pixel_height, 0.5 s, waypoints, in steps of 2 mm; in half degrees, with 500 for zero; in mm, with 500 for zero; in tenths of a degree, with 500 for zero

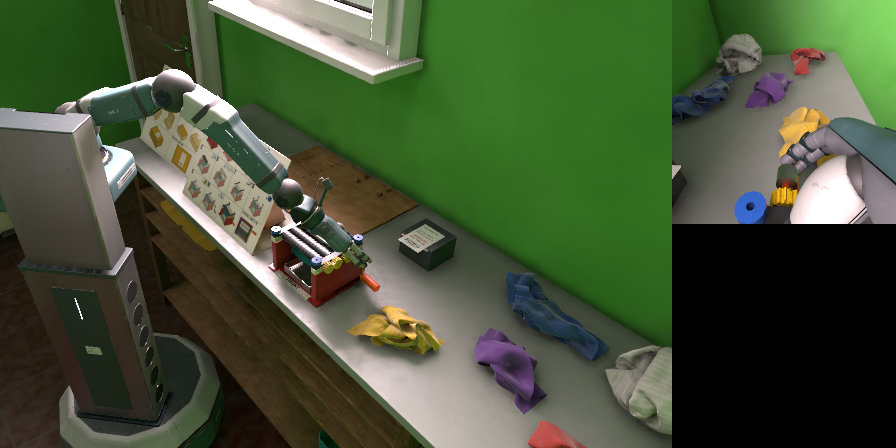R 76 904 1119, 57 73 38, 44 12 -89, 80, tips 15 0 124, 21 94 125, 4 95 125. Base. Camera 1890, 1 59 80, 100 -2 0

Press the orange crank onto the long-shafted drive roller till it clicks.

R357248493500500500485t500509500i501490500m500497500 B500500500
